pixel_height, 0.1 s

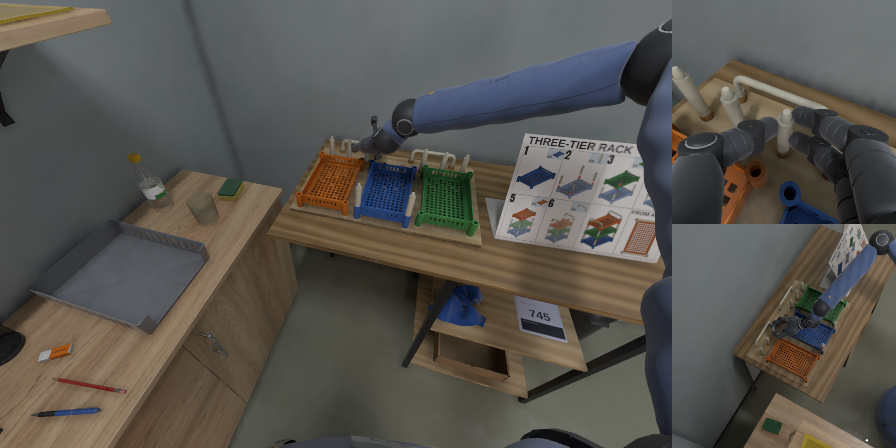R 116 541 910, -10 57 81, 99 0 12, 11, tips 0 -17 176, 15 17 177, -15 16 177. Base. Camera 629, 0 72 69, 100 0 0

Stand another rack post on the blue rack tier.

R367145093500500500489t500507497i500493498m500494498
